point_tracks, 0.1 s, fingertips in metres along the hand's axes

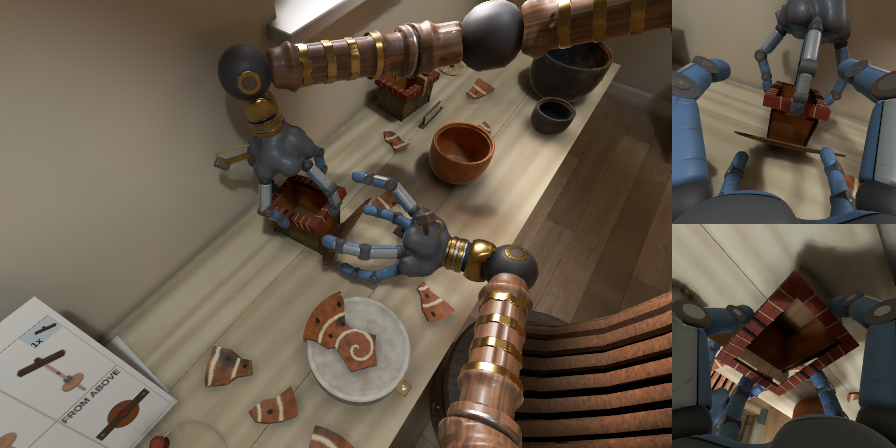R -73 -52 766, 24 64 73, 53 -72 45, 110, tips 0 -63 178, 78 3 178, 0 67 178, -79 4 179. L 35 3 701, -89 -26 37, 11 -92 -38, 170, tips 0 95 179, 95 0 179, 0 -95 179, -88 5 180. Base. Camera 720, -2 -55 -83
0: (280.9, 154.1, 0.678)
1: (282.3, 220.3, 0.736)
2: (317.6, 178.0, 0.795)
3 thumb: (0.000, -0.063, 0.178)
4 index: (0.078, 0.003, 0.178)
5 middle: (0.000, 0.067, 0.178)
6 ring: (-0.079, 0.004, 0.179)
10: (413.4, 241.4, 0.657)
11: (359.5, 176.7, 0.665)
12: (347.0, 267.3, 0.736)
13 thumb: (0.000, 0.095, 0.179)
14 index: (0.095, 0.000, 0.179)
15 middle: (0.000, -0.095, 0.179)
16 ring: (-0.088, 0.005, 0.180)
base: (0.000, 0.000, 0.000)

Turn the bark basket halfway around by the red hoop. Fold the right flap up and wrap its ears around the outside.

0: (281.2, 155.7, 0.683)
1: (285.4, 219.3, 0.743)
2: (316.5, 182.4, 0.795)
3 thumb: (0.000, -0.047, 0.176)
4 index: (0.034, 0.012, 0.170)
5 middle: (0.000, 0.020, 0.163)
6 ring: (-0.032, 0.013, 0.169)
10: (403.1, 250.7, 0.659)
11: (355.1, 181.9, 0.664)
12: (338.9, 267.2, 0.750)
14 index: (0.094, 0.000, 0.179)
16 ring: (-0.105, -0.003, 0.177)
